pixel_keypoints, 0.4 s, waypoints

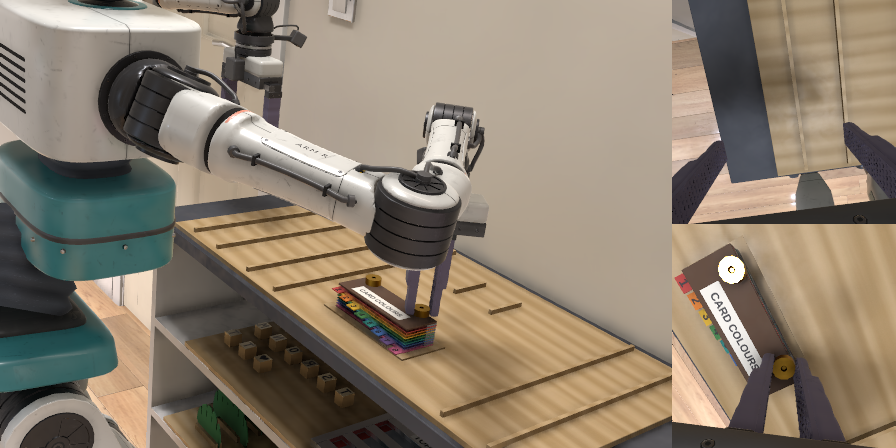R 122 114 1249, -11 93 35, 99 10 6, 23. L -162 -142 1590, -11 93 35, 59 35 -73, 128. Base. Camera 1399, 11 -93 -35

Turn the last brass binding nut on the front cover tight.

R597501500565615499604621500
